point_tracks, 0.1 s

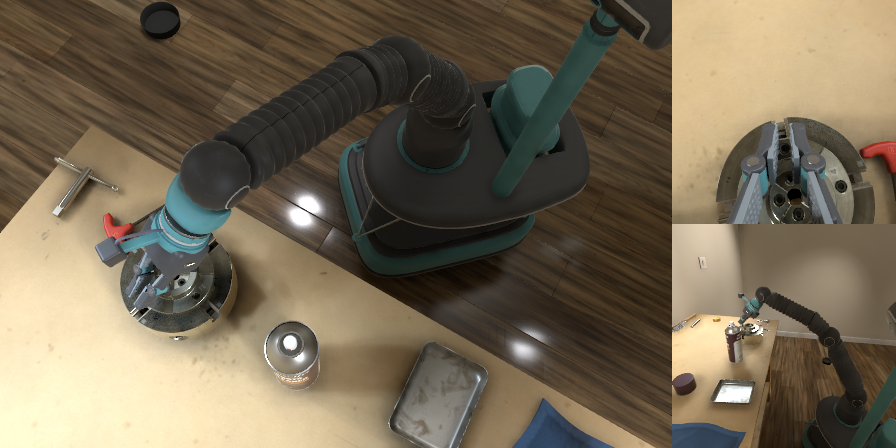R -260 92 846, -53 63 57, -60 -75 28, 10. Camera 1779, 2 -36 -93
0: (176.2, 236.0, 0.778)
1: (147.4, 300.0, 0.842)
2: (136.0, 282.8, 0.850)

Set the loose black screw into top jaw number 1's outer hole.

0: (177.3, 237.9, 0.784)
1: (146.7, 298.5, 0.849)
2: (139.1, 287.0, 0.855)
